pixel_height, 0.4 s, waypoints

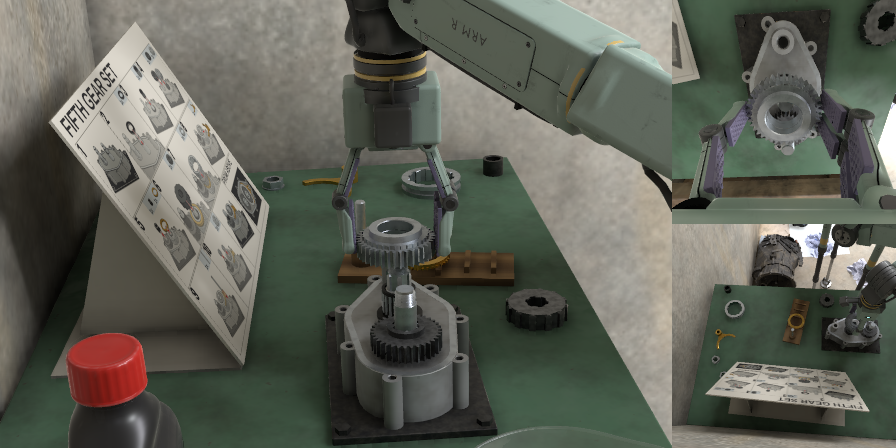R 35 386 881, 0 100 0, 100 0 -2, 73. Base. Camera 527, -2 39 92, 100 5 0

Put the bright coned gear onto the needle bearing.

R396247127500500500492 B500500500
